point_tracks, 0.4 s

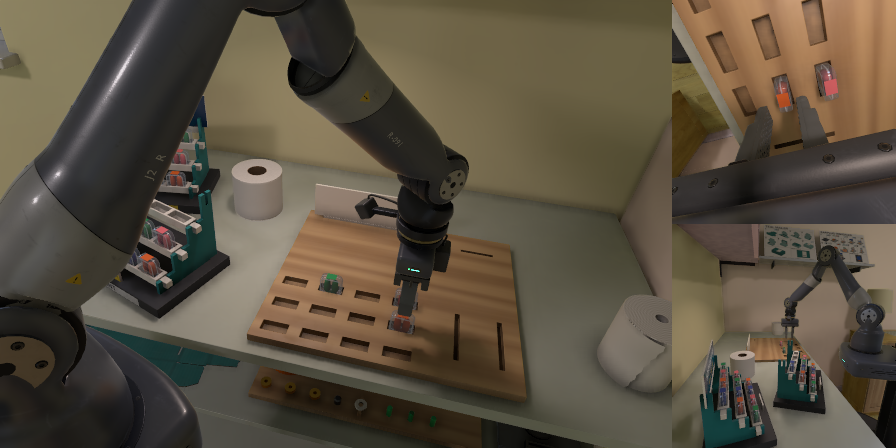R 109 115 711, -5 81 58, 23 -56 80, 29. Base. Camera 1320, 5 -81 -58
0: (418.3, 235.8, 0.641)
1: (404.2, 309.4, 0.691)
2: (407.6, 287.7, 0.730)
base: (0.000, 0.000, 0.000)

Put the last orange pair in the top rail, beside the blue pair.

0: (416.6, 243.2, 0.648)
1: (402.0, 315.4, 0.699)
2: (406.8, 293.8, 0.737)
